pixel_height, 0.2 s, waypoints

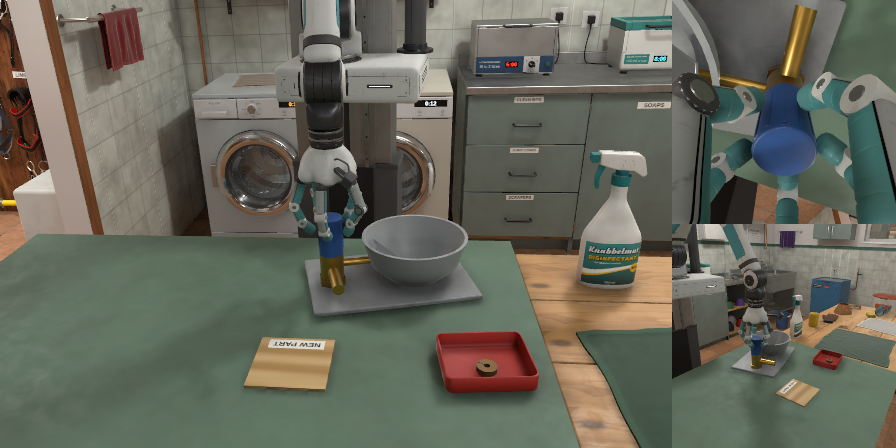R -28 437 963, 0 100 0, -84 0 54, 53, tips 0 -35 146, 32 -14 146, 21 26 146, -17 29 146, -34 -7 146. Base. Camera 568, -2 41 91, 100 4 0

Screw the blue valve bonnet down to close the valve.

R329214150500500500522t500488500i513500500m506511500r490509500l489493500 B499500500
